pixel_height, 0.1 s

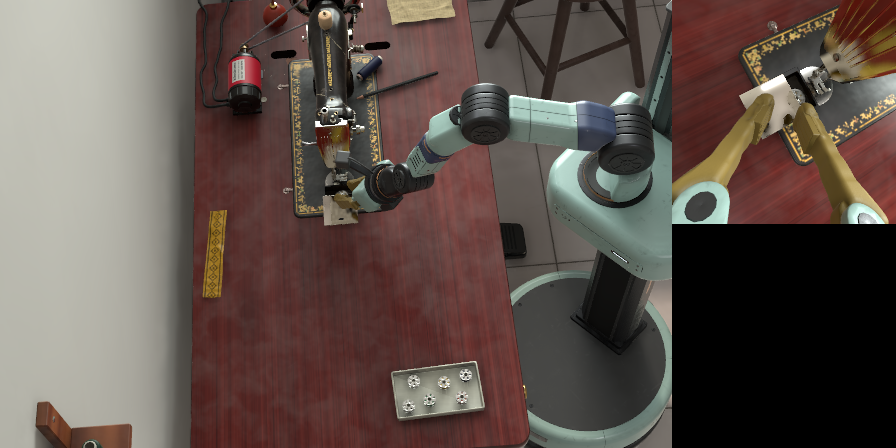R -104 1712 1053, -51 79 35, 61 4 79, 21. Camera 1773, -6 86 50, 100 7 0

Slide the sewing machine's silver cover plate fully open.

R348193058500501500500
